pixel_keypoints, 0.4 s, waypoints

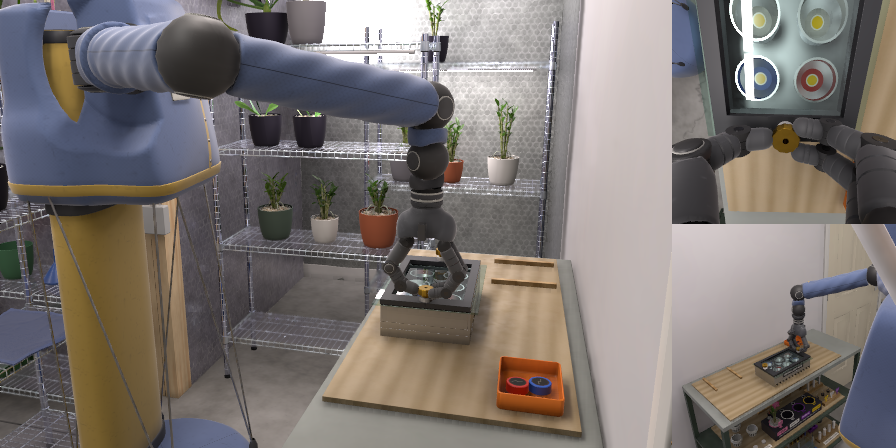R 171 136 1222, 2 97 25, 95 6 -30, 18, tips 0 -22 158, 15 18 159, -15 19 159. Base. Camera 551, -1 -97 -26

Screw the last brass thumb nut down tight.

R588515500576602500599605500t500498500i500502500m500502500
